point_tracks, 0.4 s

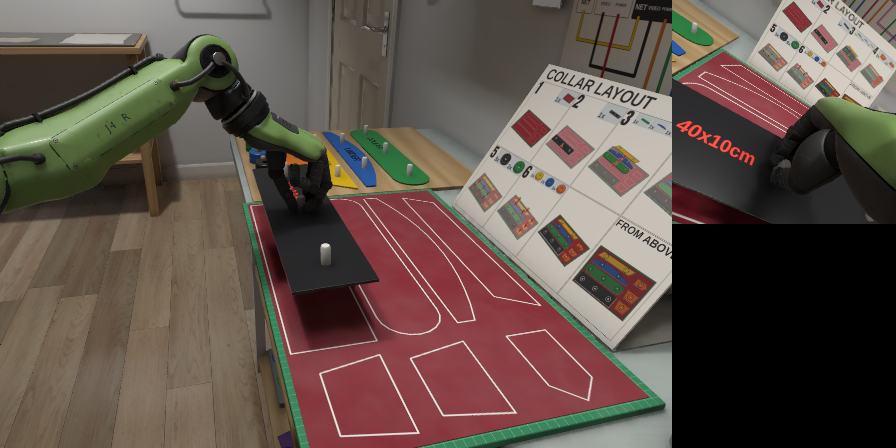R -52 -33 713, 4 88 47, 98 -11 14, 3, tips 16 37 125, 24 54 126, 6 56 126, -10 42 58. Base. Camera 397, 3 -89 -45
0: (292.5, 118.7, 0.656)
1: (291.1, 201.2, 0.711)
2: (306.9, 199.4, 0.714)
3: (0.016, 0.037, 0.125)
4: (0.024, 0.054, 0.126)
5: (0.006, 0.056, 0.126)
6: (-0.010, 0.042, 0.058)
base: (0.000, 0.000, 0.000)

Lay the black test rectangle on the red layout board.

0: (292.4, 117.5, 0.660)
1: (292.0, 199.6, 0.715)
2: (305.8, 198.1, 0.718)
3: (0.016, 0.046, 0.122)
4: (0.023, 0.049, 0.125)
5: (0.006, 0.052, 0.124)
base: (-0.009, 0.000, -0.021)
